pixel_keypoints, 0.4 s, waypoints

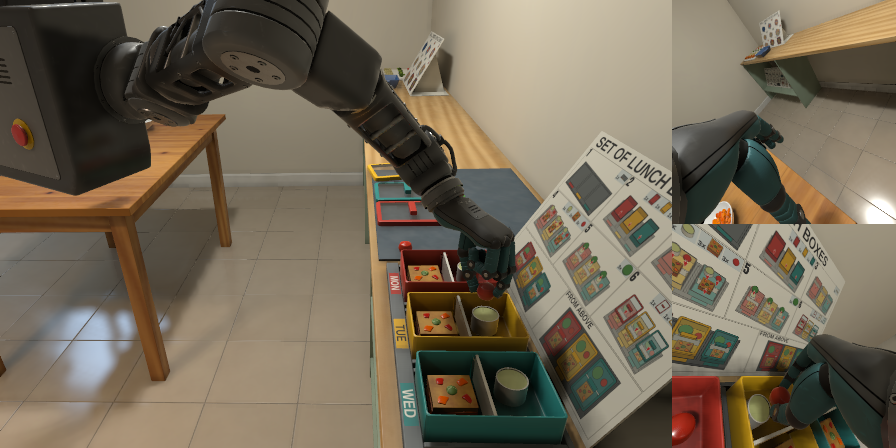R 225 93 713, 8 97 24, 72 11 -69, 11, tips 15 29 125, 15 65 125, 7 44 66, -10 41 59. L -625 -346 1316, 3 90 44, -49 40 -77, 96, tips 15 12 123, 21 -106 124, 4 -106 125, -13 -107 122. Base. Camera 495, -3 -90 -44

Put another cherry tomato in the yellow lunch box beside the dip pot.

R659505446652624444665629452t501507498i501493498m500500501r500500500 L264244500 B500500500
